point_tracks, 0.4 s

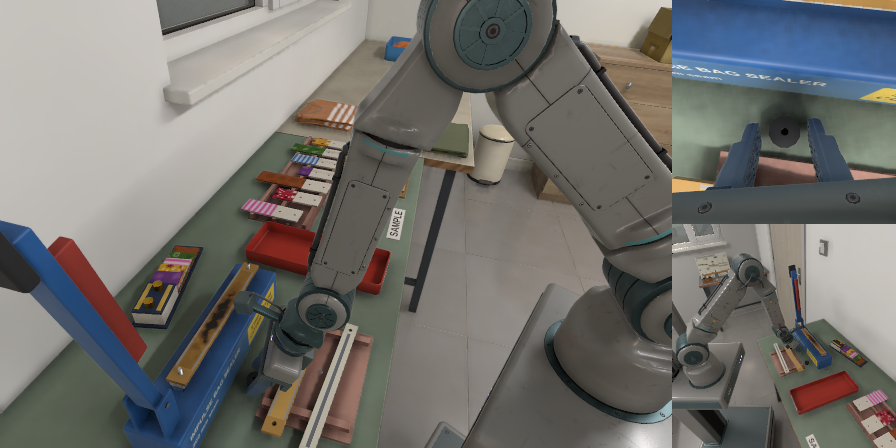R -127 247 640, -52 68 52, 4 -59 80, 38. Base. Camera 609, 7 -80 -59
0: (290.3, 336.5, 0.577)
1: (252.6, 392.3, 0.617)
2: (259.7, 359.9, 0.663)
base: (0.000, 0.000, 0.000)

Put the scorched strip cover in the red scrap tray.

0: (289.2, 296.9, 0.545)
1: (255.9, 370.8, 0.570)
2: (253.0, 331.8, 0.624)
